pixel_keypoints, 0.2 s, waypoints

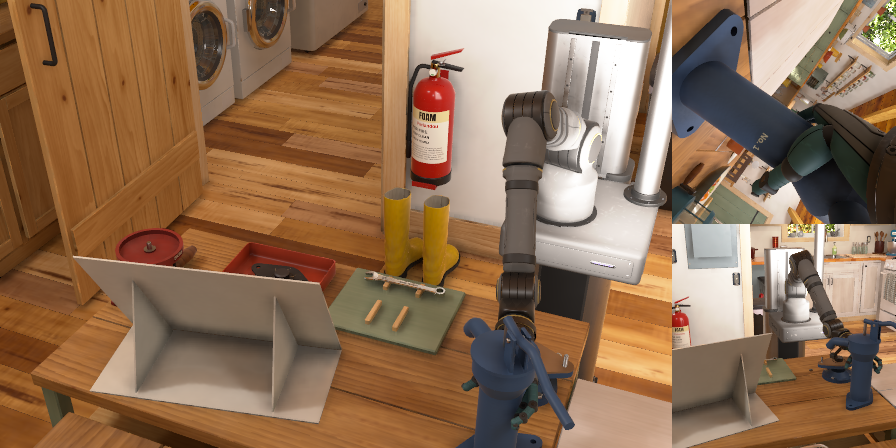R 238 275 1274, -73 58 -35, 64 42 -64, 81, tips 12 -10 103, 18 88 105, 4 90 106. Base. Camera 1035, -2 -85 -53

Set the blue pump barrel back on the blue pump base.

R704691500630741499676792502t500510502i500499500m500496500 B500500500
